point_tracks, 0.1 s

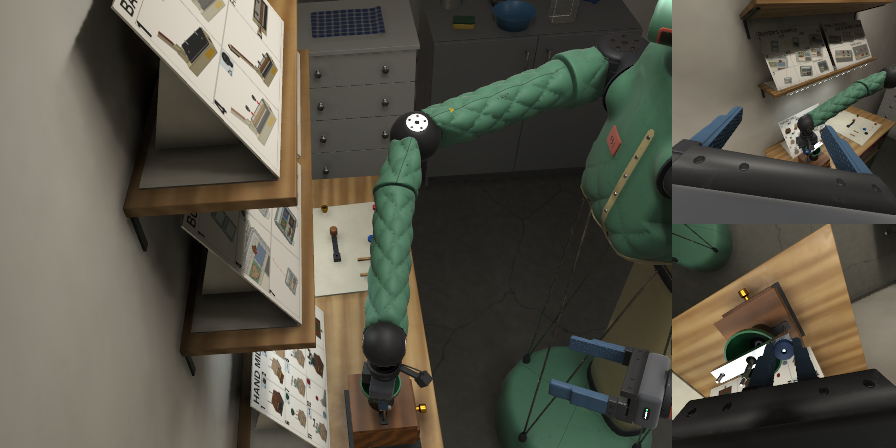R 106 379 1424, 5 70 72, -19 71 -68, 24. L 326 198 916, -86 -19 47, 51 -35 79, 110. Base. Camera 1495, -5 -70 -72
0: (383.5, 367.6, 1.338)
1: (385.1, 388.3, 1.439)
2: (382.1, 406.5, 1.409)
10: (662.2, 391.5, 0.859)
11: (578.2, 341.7, 0.967)
12: (556.8, 390.0, 0.865)
base: (0.000, 0.000, 0.000)

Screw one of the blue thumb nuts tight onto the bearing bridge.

0: (383.3, 367.5, 1.339)
1: (386.0, 393.9, 1.430)
2: (380.8, 400.7, 1.420)
10: (662.1, 391.7, 0.860)
11: (578.1, 341.9, 0.968)
12: (556.7, 390.2, 0.865)
